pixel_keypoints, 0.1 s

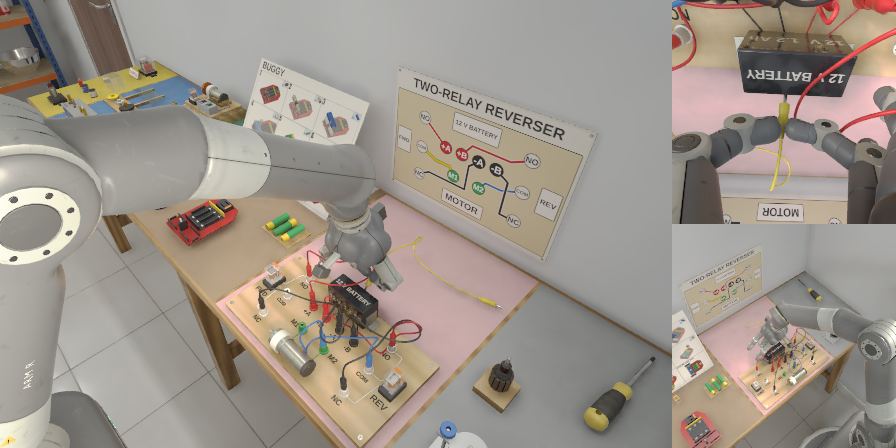R 67 99 822, 23 60 76, -68 -46 57, 2, tips 0 -15 159, 30 94 176, 0 11 161, -30 95 176. Base. Camera 1553, -3 -75 -66

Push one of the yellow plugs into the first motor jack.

R521518490533581490526574487t500505497i500500500m500492495r500500500 B500500500
